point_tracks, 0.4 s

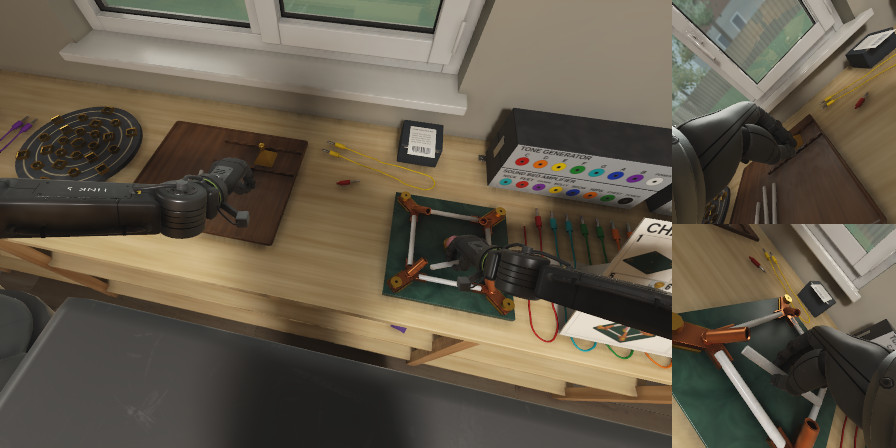R 271 87 674, -3 50 86, -13 -86 50, 8, tips 13 28 104, 20 48 106, 6 49 105, -8 35 49, -18 34 44. L -187 -82 625, 7 18 98, -20 97 -16, 0, tips 13 -35 105, 20 -42 105, 6 -42 105, -8 -35 51, -18 -34 47. Base. Head 12 60. Camera 694, 0 -50 -87
0: (475.7, 236.9, 0.570)
1: (454.6, 266.5, 0.667)
2: (450.6, 255.4, 0.681)
3: (0.013, 0.028, 0.104)
4: (0.020, 0.048, 0.106)
5: (0.006, 0.049, 0.105)
6: (-0.008, 0.035, 0.049)
7: (-0.018, 0.034, 0.044)
10: (222.2, 163.3, 0.507)
11: (246.3, 189.2, 0.623)
12: (248.6, 180.4, 0.627)
13: (0.013, -0.035, 0.105)
14: (0.020, -0.042, 0.105)
15: (0.006, -0.042, 0.105)
16: (-0.008, -0.035, 0.051)
17: (-0.018, -0.034, 0.047)
base: (0.000, 0.000, 0.000)
head: (0.211, 1.047)

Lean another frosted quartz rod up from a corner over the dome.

0: (530.2, 233.4, 0.518)
1: (486.4, 266.7, 0.609)
2: (482.4, 258.0, 0.619)
3: (0.014, 0.037, 0.102)
4: (0.019, 0.043, 0.104)
5: (0.005, 0.046, 0.104)
6: (-0.008, 0.035, 0.048)
7: (-0.018, 0.035, 0.043)
10: (222.1, 163.5, 0.507)
11: (246.3, 189.3, 0.623)
12: (248.6, 180.4, 0.626)
13: (0.013, -0.039, 0.103)
14: (0.019, -0.040, 0.105)
15: (0.005, -0.040, 0.104)
16: (-0.008, -0.035, 0.050)
